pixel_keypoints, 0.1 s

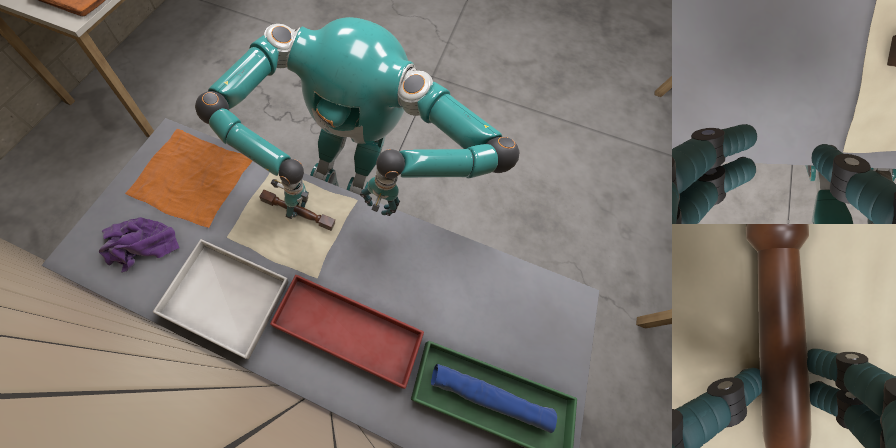R -136 -52 1219, -3 42 91, 41 -83 39, 24, tips 0 -20 145, 12 20 146, -12 21 146. L 132 -57 1103, -3 41 91, -91 -38 15, 34, tips 0 26 145, 12 -25 146, -12 -25 146. Base. Camera 1116, 2 -42 -91

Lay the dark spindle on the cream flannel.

R458451500459481503462472498t500510496i500493498m500492498 L546443500534468499548475501t500500500i500500500m500500500 B500500500
